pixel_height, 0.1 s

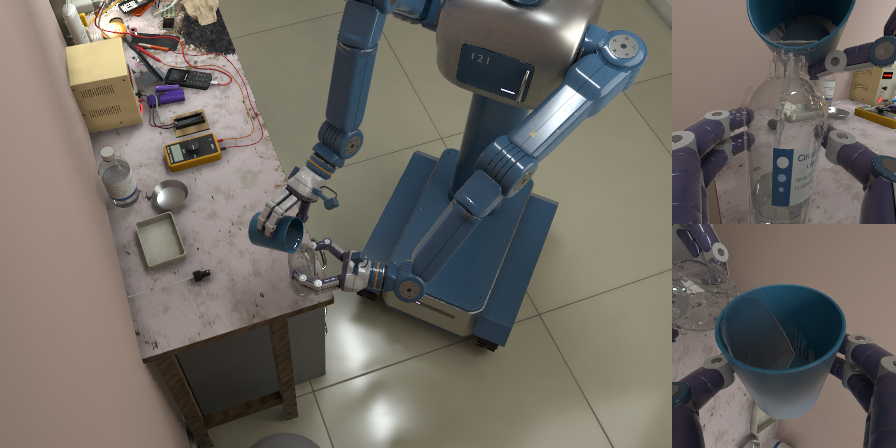R -114 1307 815, -56 56 -61, -42 -83 -36, 66, tips 0 -43 145, 12 41 147, -12 41 147. L -63 1396 791, -98 -6 17, 17 0 99, 50, tips 0 34 145, 12 -33 146, -12 -33 146. Camera 1507, 1 84 54, 100 -1 0

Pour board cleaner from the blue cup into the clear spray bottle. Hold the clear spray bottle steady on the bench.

R276229202501500502485t500522496i500482497m500483498 L301261111500500500485t500480495i500514497m500514497
